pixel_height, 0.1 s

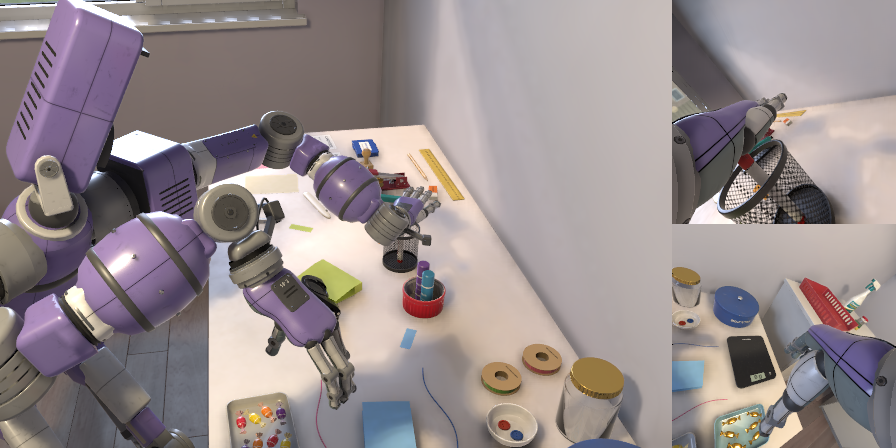R -34 600 610, 0 100 0, 81 0 -58, 96, tips 15 -12 123, 21 106 124, 4 106 125, -13 107 122. L 182 850 1302, 17 89 43, -32 46 -83, 30, tips 56 -104 74, 27 -143 97, 4 -153 102, -18 -145 97. Camera 913, 0 54 84, 100 0 0

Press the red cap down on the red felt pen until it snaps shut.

R309366313500500500500 L413234053501500500500t500500500i500500500m500500500r500500500
